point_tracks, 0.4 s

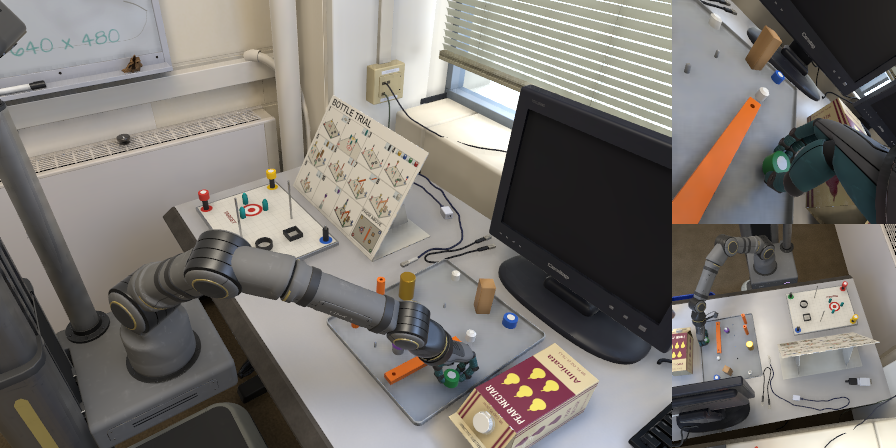R 218 288 923, 1 80 59, 97 -16 19, 22, tips 13 21 104, 20 55 105, 5 56 105. Base. Camera 1541, -1 -80 -60
0: (459.0, 332.7, 0.852)
1: (440.0, 377.6, 0.919)
2: (460.4, 372.7, 0.927)
3: (0.013, 0.021, 0.104)
4: (0.020, 0.055, 0.105)
5: (0.005, 0.056, 0.105)
base: (0.000, 0.000, 0.000)

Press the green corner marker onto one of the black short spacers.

0: (429.8, 312.2, 0.831)
1: (417.1, 359.5, 0.899)
2: (428.9, 354.8, 0.907)
3: (0.015, 0.044, 0.096)
4: (0.018, 0.042, 0.101)
5: (0.005, 0.044, 0.100)
